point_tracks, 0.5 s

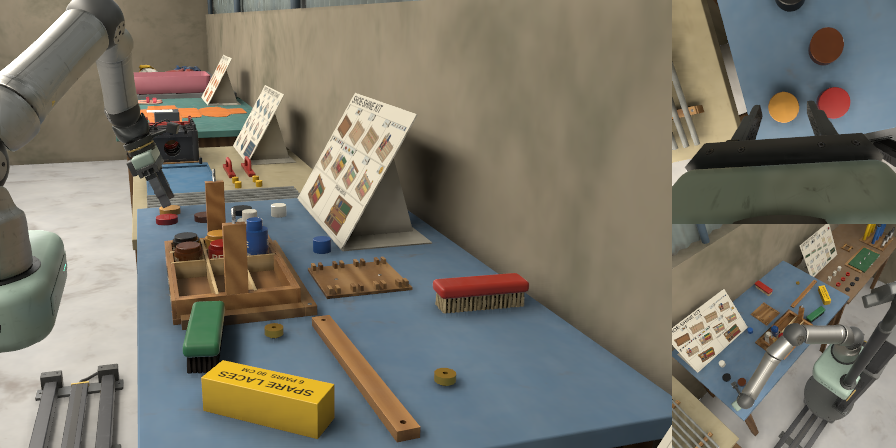R -397 -61 1640, 37 88 31, 13 28 -95, 65. Base. Camera 441, 0 -96 -28
0: (142.5, 150.6, 1.603)
1: (167.7, 192.7, 1.680)
2: (163.9, 201.5, 1.599)
base: (0.000, 0.000, 0.000)

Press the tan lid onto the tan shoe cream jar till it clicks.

0: (143.4, 159.6, 1.609)
1: (168.3, 201.0, 1.687)
2: (165.0, 210.2, 1.606)
